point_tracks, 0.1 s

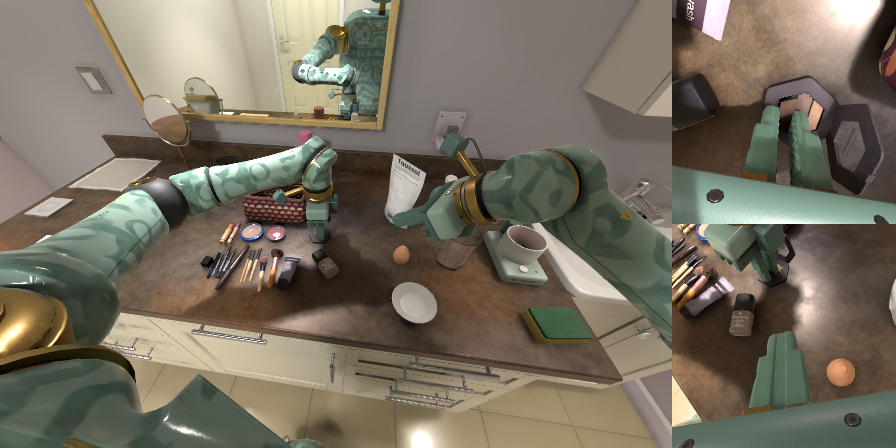R 120 -9 434, -54 17 83, 66 -52 54, 0. L -40 22 618, 1 72 69, -1 -69 72, 10. Camera 471, 0 -72 -69
0: (464.6, 203.0, 0.334)
1: (397.2, 221.2, 0.428)
2: (402.8, 215.7, 0.439)
10: (316.9, 194.8, 0.535)
11: (319.9, 227.4, 0.629)
12: (319.4, 235.6, 0.608)

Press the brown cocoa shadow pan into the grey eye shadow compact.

0: (464.7, 203.0, 0.334)
1: (397.3, 221.2, 0.428)
2: (402.8, 215.7, 0.439)
10: (317.0, 195.1, 0.536)
11: (319.9, 227.9, 0.629)
12: (319.5, 235.5, 0.609)
